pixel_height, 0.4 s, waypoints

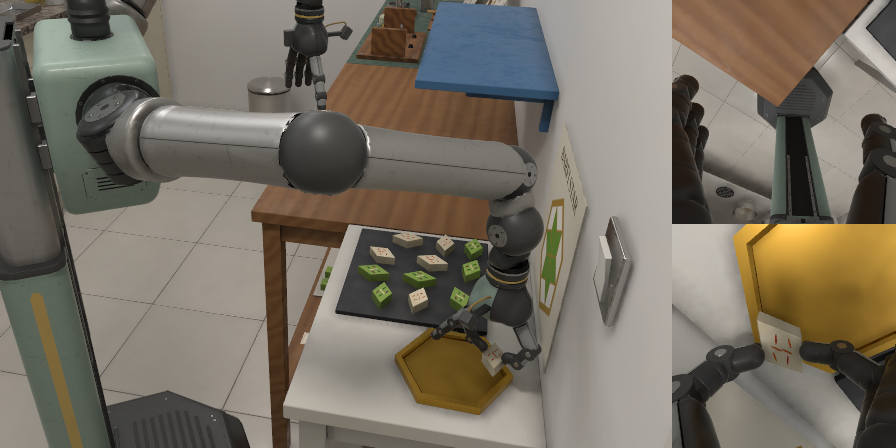R 259 692 753, 2 100 -1, -72 2 69, 25, tips 0 -24 129, 23 92 138, 0 19 131, -23 92 138. L -48 468 1323, 0 100 0, 37 0 -93, 126, tips 0 76 145, 23 -74 147, 0 -74 147, -23 -74 147. Base. Camera 741, 1 52 86, 100 -2 0

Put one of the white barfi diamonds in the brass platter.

R490364028500500500485t500502500i500501499m500496498r500501499 L308090272500500500500 B500500500
